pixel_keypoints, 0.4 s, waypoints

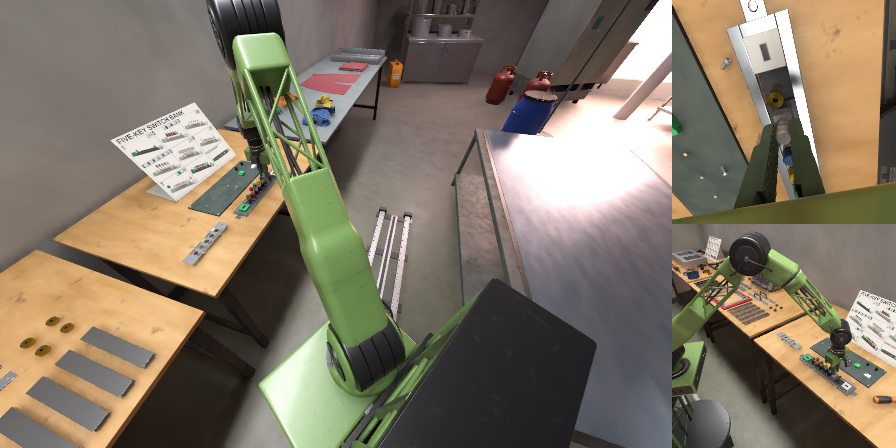R -336 -224 1059, -1 67 74, 95 23 -20, 14. Base. Camera 676, 0 -68 -74

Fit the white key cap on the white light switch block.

R422394500422426504435430496 B500499500
